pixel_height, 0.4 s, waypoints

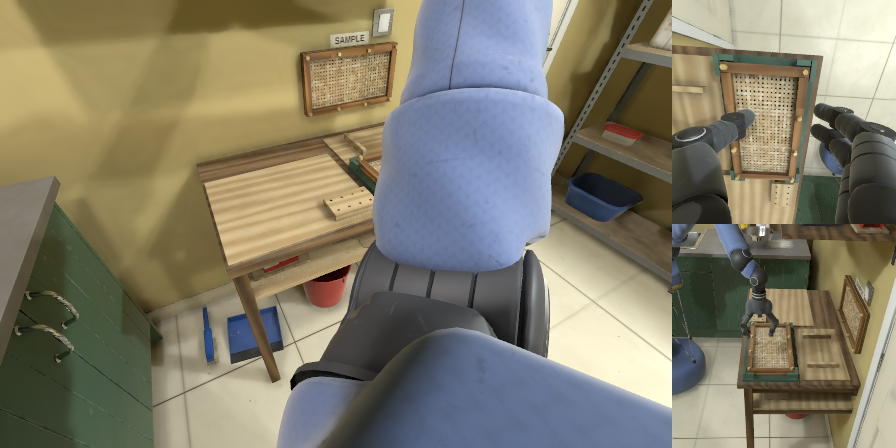R 434 362 928, 0 100 1, 45 0 -90, 76, tips 0 -50 176, 15 48 178, -15 49 178. Base. Head -63 42. Camera 583, 0 67 74, 100 0 0

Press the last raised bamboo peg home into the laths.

R469103237500500501501t500500500i500500500m500500500 B500500500
